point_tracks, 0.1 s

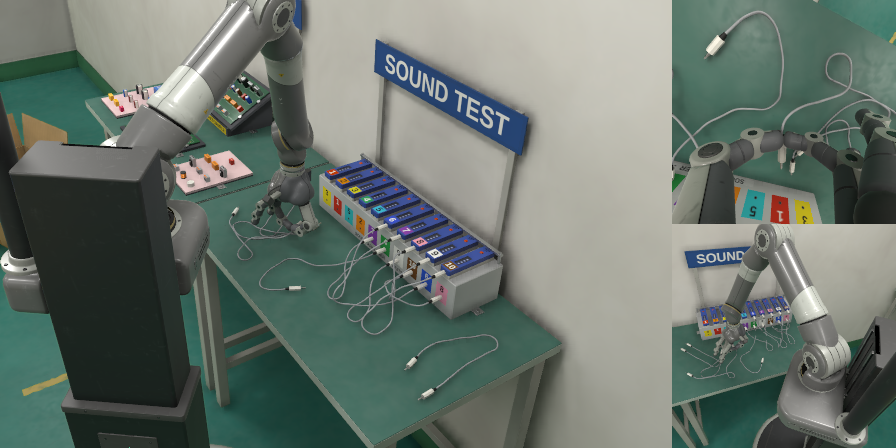R -113 14 1807, -4 81 58, -78 -39 49, 0, tips 0 -13 158, 30 100 173, 0 9 160, -30 100 174. Base. Camera 1912, 1 -82 -57
0: (291.2, 189.2, 1.737)
1: (293.8, 230.1, 1.802)
2: (288.0, 227.0, 1.812)
3: (0.000, -0.013, 0.158)
4: (0.030, 0.100, 0.173)
5: (0.000, 0.009, 0.160)
6: (-0.030, 0.100, 0.174)
base: (0.000, 0.000, 0.000)

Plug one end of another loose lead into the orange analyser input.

0: (311.3, 188.2, 1.750)
1: (315.3, 230.2, 1.809)
2: (310.2, 227.0, 1.822)
3: (0.000, -0.010, 0.157)
4: (0.030, 0.101, 0.173)
5: (0.000, 0.005, 0.158)
